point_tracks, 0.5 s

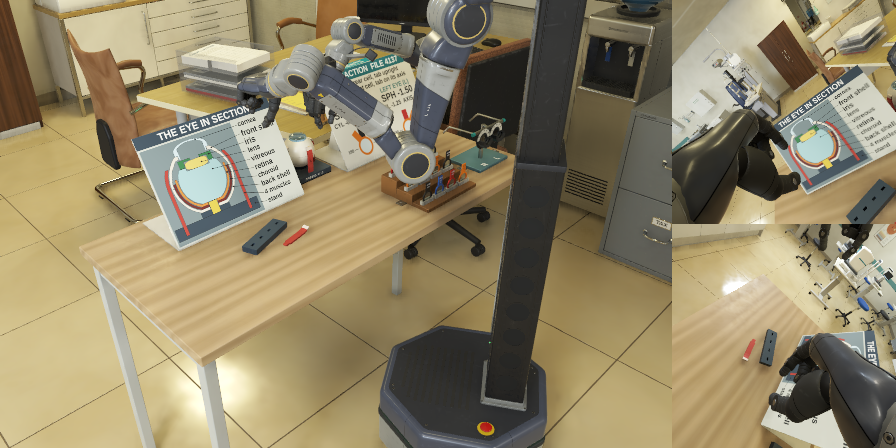R -28 -267 1639, 3 85 52, -65 41 -64, 14, tips 15 26 125, 15 67 125, 6 44 74, -10 41 66, -21 39 60. L -171 -242 1395, -23 65 72, 65 66 -39, 21, tips 15 -22 125, 16 -72 126, 6 -43 74, -10 -40 66, -21 -39 59. Base. Camera 891, -2 -85 -52
0: (322.7, 75.9, 1.576)
1: (328.6, 118.6, 1.650)
2: (320.0, 122.7, 1.628)
3: (0.015, 0.026, 0.125)
4: (0.015, 0.067, 0.125)
5: (0.006, 0.044, 0.074)
6: (-0.010, 0.041, 0.066)
7: (-0.021, 0.039, 0.060)
10: (266.3, 69.3, 1.308)
11: (263.7, 119.5, 1.387)
12: (252.7, 108.7, 1.403)
13: (0.015, -0.022, 0.125)
14: (0.016, -0.072, 0.126)
15: (0.006, -0.043, 0.074)
16: (-0.010, -0.040, 0.066)
17: (-0.021, -0.039, 0.059)
base: (0.000, 0.000, 0.000)

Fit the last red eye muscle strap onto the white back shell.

0: (324.4, 75.0, 1.577)
1: (330.2, 117.9, 1.651)
2: (321.5, 121.9, 1.629)
3: (0.015, 0.027, 0.125)
4: (0.015, 0.068, 0.126)
7: (-0.021, 0.040, 0.060)
10: (268.7, 67.8, 1.309)
11: (265.8, 118.1, 1.387)
12: (254.7, 107.2, 1.403)
13: (0.015, -0.021, 0.125)
14: (0.015, -0.072, 0.126)
16: (-0.010, -0.040, 0.065)
17: (-0.022, -0.039, 0.059)
